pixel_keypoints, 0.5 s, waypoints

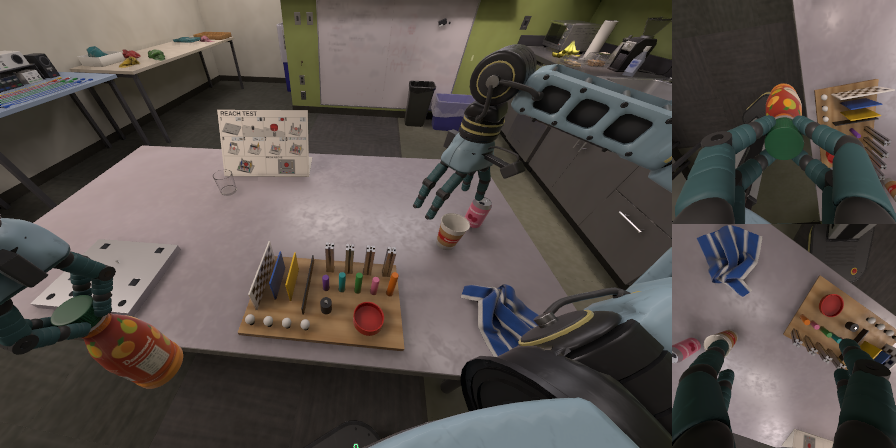R 234 -52 493, 0 71 70, -90 30 -31, 112, tips 19 -66 131, 19 66 131, -19 66 131, -19 -66 131. L -308 107 287, 0 71 70, 28 -67 69, 16, tips 19 16 130, 19 -16 130, -19 -13 130, -19 12 130. Base. Camera 1425, 0 -71 -71

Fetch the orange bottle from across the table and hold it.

R635378498635448499587474499 L139536490250619478232643515t499475487i504537474m504528483r505471482 B514517494
